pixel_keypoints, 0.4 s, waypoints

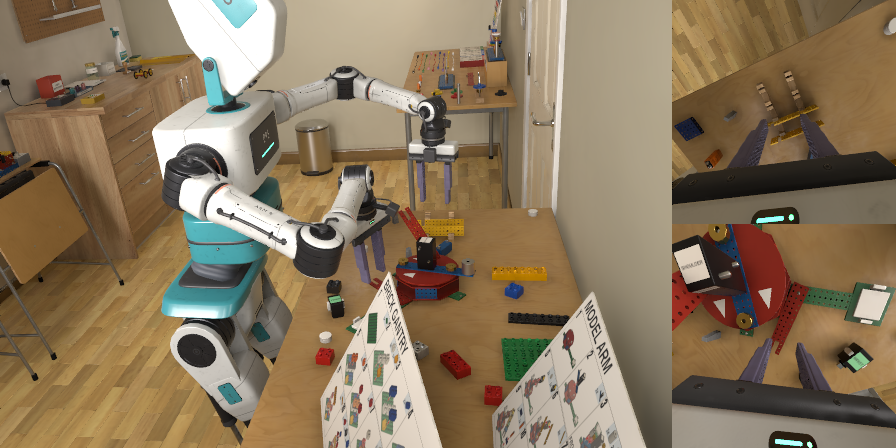R 91 118 1522, 17 85 50, -68 47 -56, 45. L 284 -75 1772, 10 90 42, 90 9 -42, 61. Base. Camera 1607, -10 -90 -42

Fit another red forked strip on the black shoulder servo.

R532502529546560519525572525 L596400500611461500584458500 B500500500
